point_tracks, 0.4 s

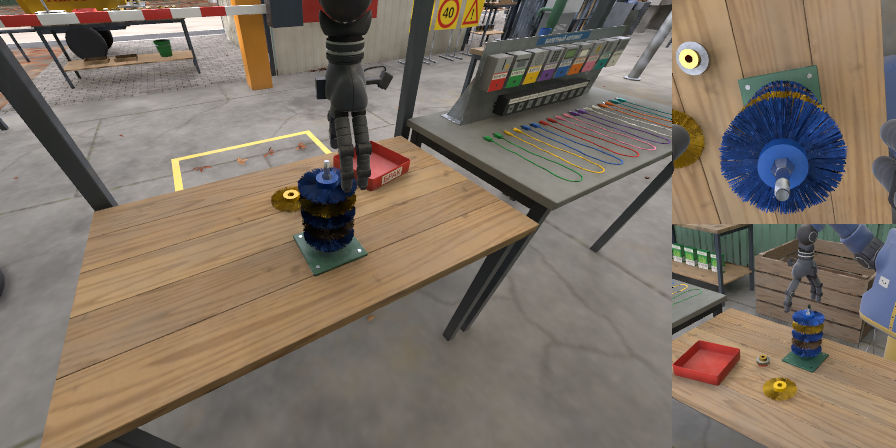R 17 -135 557, 1 73 68, 22 67 -71, 140, tips 0 -82 177, 15 81 178, -15 81 178. Camera 535, 0 -73 -68
0: (343.6, 95.9, 0.475)
1: (334.4, 139.8, 0.614)
2: (353.7, 178.8, 0.500)
3: (0.000, -0.082, 0.177)
4: (0.015, 0.081, 0.178)
5: (-0.015, 0.081, 0.178)

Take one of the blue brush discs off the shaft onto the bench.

0: (324.1, 117.2, 0.493)
1: (319.1, 155.7, 0.632)
2: (334.5, 196.2, 0.517)
3: (0.000, -0.082, 0.176)
